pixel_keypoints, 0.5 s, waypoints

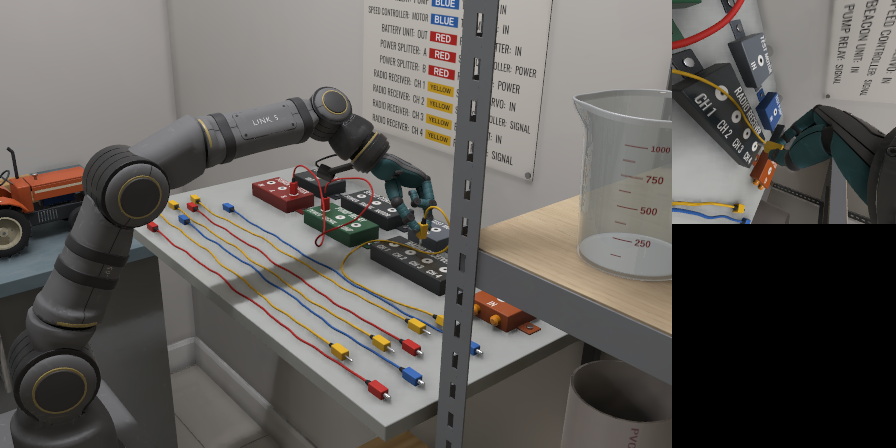R 127 0 1087, 28 93 -22, 89 -17 43, 1, tips 14 29 104, 13 48 105, 5 38 53. Base. Camera 511, 0 -92 -39

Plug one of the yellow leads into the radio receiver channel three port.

R563414522586519515595515513t501507498i501494498m500500500 B500500500
